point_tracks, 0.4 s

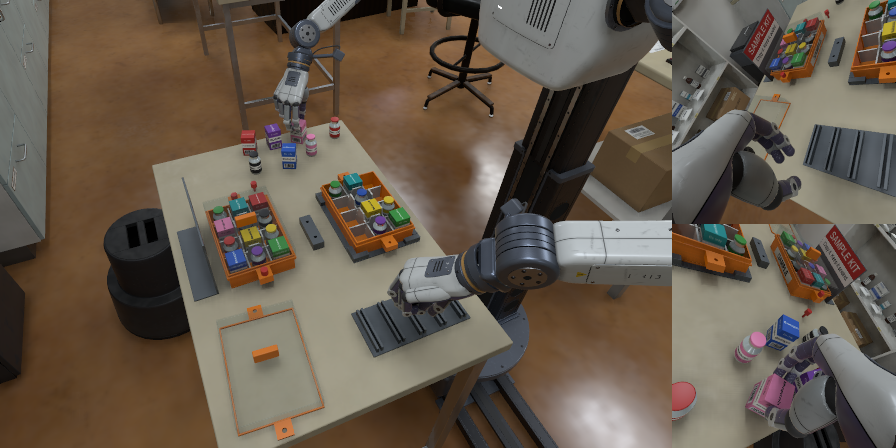R -105 -276 1234, -1 70 71, -33 67 -66, 32, tips 15 21 125, 24 68 126, 6 68 126, -10 41 66, -21 39 60. L 135 129 718, 0 69 73, 93 27 -25, 23, tips 15 -28 124, 24 -66 126, 6 -66 125, -10 -41 66, -21 -39 59. Base. Camera 761, 0 -69 -72
0: (294.4, 81.2, 1.149)
1: (300.3, 117.0, 1.251)
2: (292.9, 126.9, 1.217)
3: (0.015, 0.021, 0.125)
4: (0.024, 0.068, 0.126)
5: (0.006, 0.068, 0.126)
6: (-0.010, 0.041, 0.066)
7: (-0.021, 0.039, 0.060)
10: (431.9, 256.2, 0.631)
11: (433.3, 308.5, 0.713)
12: (406.7, 299.9, 0.723)
13: (0.015, -0.028, 0.124)
14: (0.024, -0.066, 0.126)
15: (0.006, -0.066, 0.125)
16: (-0.010, -0.041, 0.066)
17: (-0.021, -0.039, 0.059)
base: (0.000, 0.000, 0.000)

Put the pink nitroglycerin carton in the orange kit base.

0: (294.4, 79.6, 1.145)
1: (299.2, 117.1, 1.243)
2: (294.2, 123.8, 1.219)
3: (0.017, 0.037, 0.121)
4: (0.023, 0.061, 0.123)
5: (0.006, 0.062, 0.123)
6: (-0.010, 0.041, 0.062)
7: (-0.020, 0.039, 0.056)
10: (431.6, 256.2, 0.631)
11: (433.0, 308.5, 0.713)
12: (406.5, 299.9, 0.724)
15: (0.006, -0.065, 0.125)
16: (-0.010, -0.041, 0.065)
